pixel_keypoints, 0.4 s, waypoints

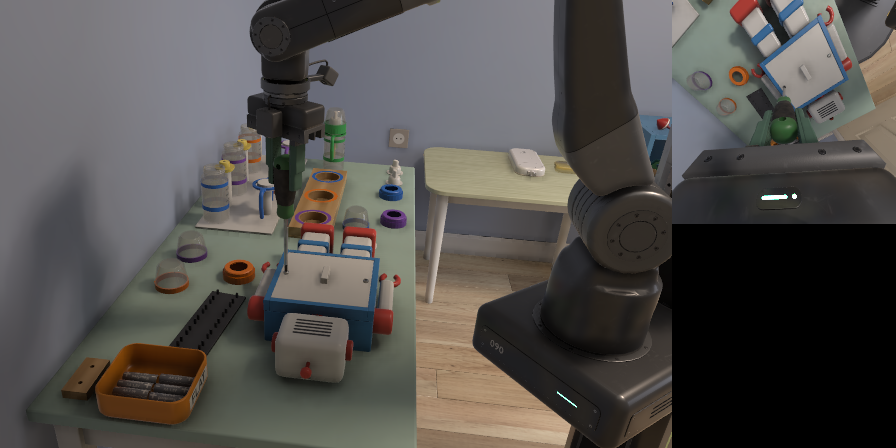R -77 -69 887, -4 89 45, 80 30 -52, 31. Base. Camera 585, 4 -89 -45

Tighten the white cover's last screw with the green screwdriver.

R449319506450426511447441499 B500500500
